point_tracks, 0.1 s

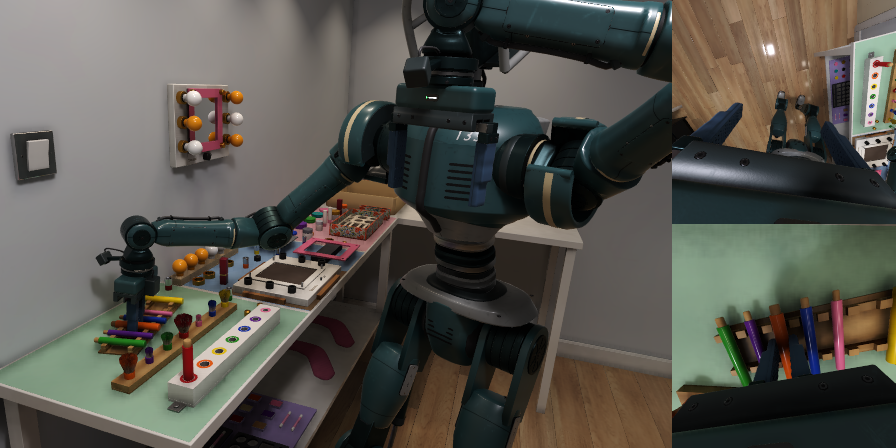R -438 217 1089, -14 95 26, 7 -26 96, 15. L 121 -46 618, -5 96 27, -70 -23 68, 110. Base. Camera 556, 5 -96 -27
0: (136.0, 271.3, 1.057)
1: (130.6, 326.0, 1.072)
2: (138.0, 318.8, 1.106)
10: (443.8, 85.2, 0.585)
11: (392.1, 176.7, 0.662)
12: (479.8, 195.8, 0.574)
base: (0.000, 0.000, 0.000)

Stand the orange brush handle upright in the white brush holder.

0: (138.9, 263.9, 1.052)
1: (131.9, 317.1, 1.073)
2: (136.2, 313.1, 1.093)
